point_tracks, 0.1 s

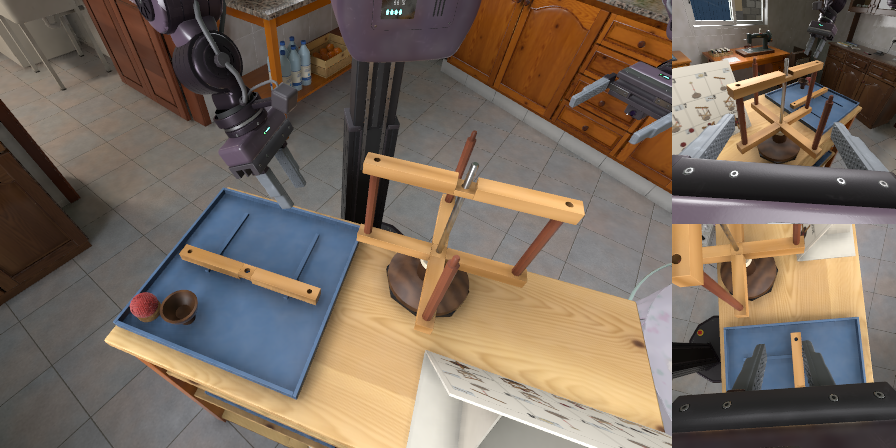R -71 -54 543, 42 69 60, -34 72 -60, 40. L 468 -185 588, -88 48 -7, -43 -70 57, 110. Base. Camera 690, 1 -64 -77
0: (247.6, 124.7, 0.472)
1: (297.9, 177.3, 0.561)
2: (282.4, 202.2, 0.525)
10: (661.9, 84.6, 0.596)
11: (574.6, 97.2, 0.625)
12: (641.4, 136.4, 0.550)
base: (0.000, 0.000, 0.000)

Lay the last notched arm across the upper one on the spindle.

0: (224.1, 146.7, 0.503)
1: (274.7, 193.2, 0.593)
2: (258.6, 217.7, 0.557)
